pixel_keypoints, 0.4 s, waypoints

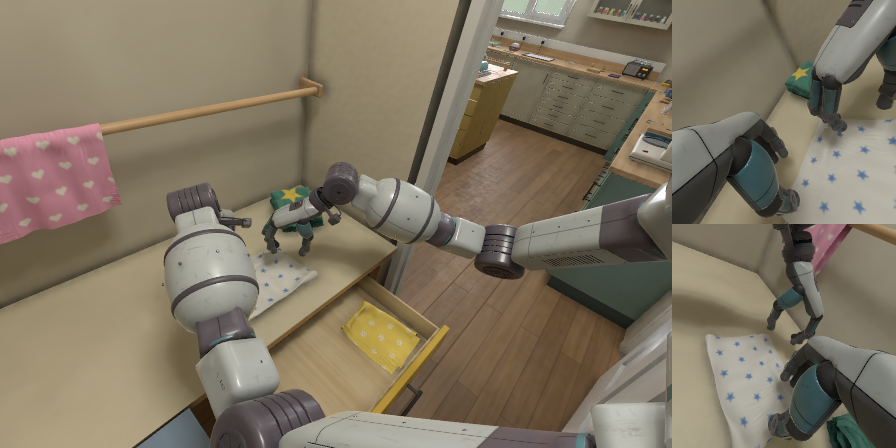R -132 68 926, -13 78 62, -99 -16 0, 57, tips 21 20 153, 29 97 155, 6 97 154. L -296 74 883, -12 80 59, 10 60 -79, 56, tips 22 -20 153, 30 -96 155, 6 -96 155. Base. Camera 1526, 12 -78 -61

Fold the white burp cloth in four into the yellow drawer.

R450507460460555475436562448t500501500i501499500m500499500 L401487522396552529410528518t500501500i500500500m499500500
